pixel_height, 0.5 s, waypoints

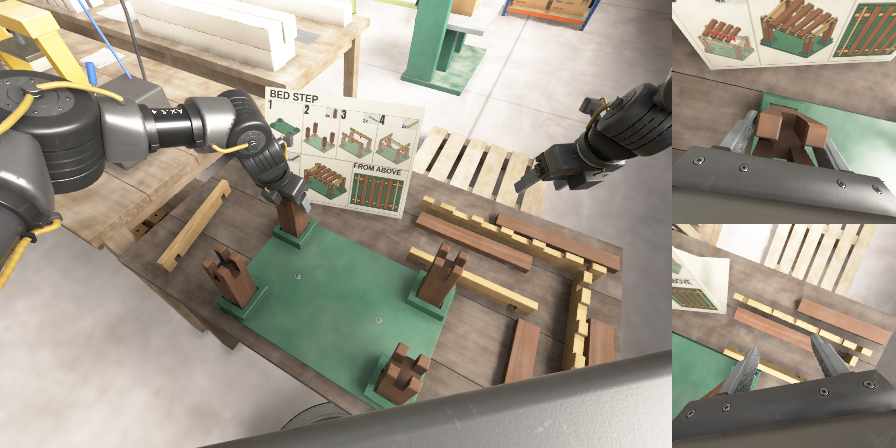R 407 442 429, -3 94 34, 100 0 9, 72. L -106 567 494, 15 95 27, 87 0 -50, 72. Base. Head -10 53. Camera 699, 0 80 60, 100 0 0

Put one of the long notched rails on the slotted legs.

R534190227501474501481 L287181200500500500500 B500500500
